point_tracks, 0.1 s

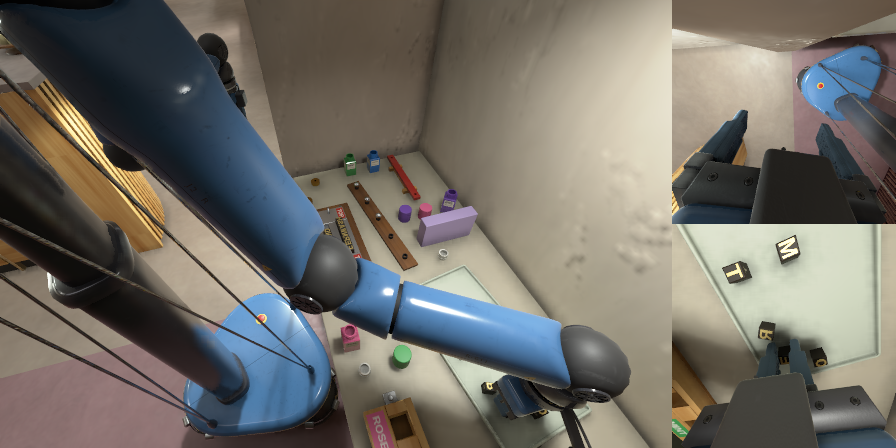R 294 303 509, 6 66 75, 97 -22 12, 17. L -296 -290 925, 6 65 76, 1 76 -65, 94. Base. Camera 629, -6 -66 -75
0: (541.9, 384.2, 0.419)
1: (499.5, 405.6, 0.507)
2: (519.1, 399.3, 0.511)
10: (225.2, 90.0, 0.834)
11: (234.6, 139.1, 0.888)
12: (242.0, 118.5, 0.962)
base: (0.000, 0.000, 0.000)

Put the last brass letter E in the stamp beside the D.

0: (542.6, 383.9, 0.418)
1: (504.5, 403.9, 0.507)
2: (515.1, 400.5, 0.509)
10: (225.3, 90.0, 0.834)
11: (234.7, 139.1, 0.888)
12: (242.1, 118.5, 0.962)
